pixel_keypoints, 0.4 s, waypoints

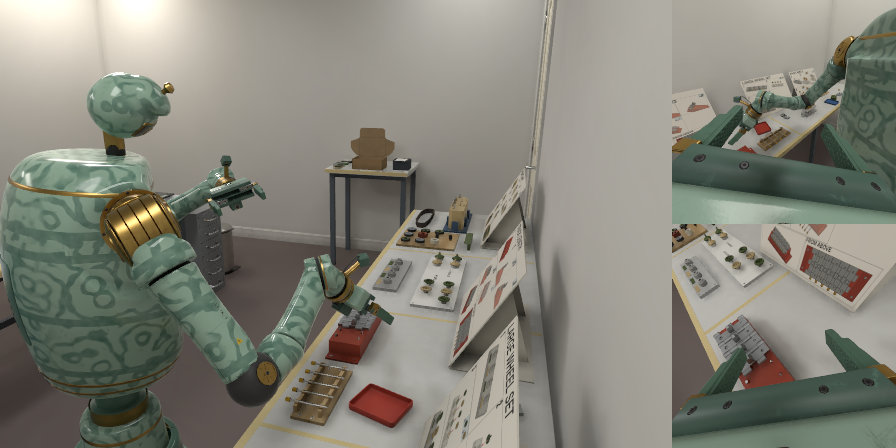R 85 210 1206, 57 49 66, 65 21 -73, 110. L -248 -55 1290, 43 32 -84, -88 36 -31, 110. Base. Camera 1469, -1 -96 -28

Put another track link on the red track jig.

R507608479540629459554671423 L393449500 B500500500
